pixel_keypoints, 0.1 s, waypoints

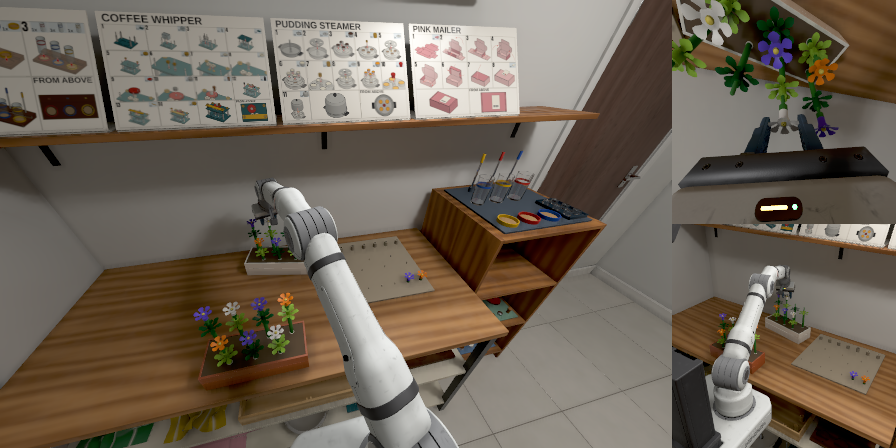R -290 -15 958, -25 47 85, -86 30 -41, 38. Base. Camera 766, 0 -83 -56

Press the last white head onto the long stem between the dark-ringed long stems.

R431474507434494497430497514 B500500500
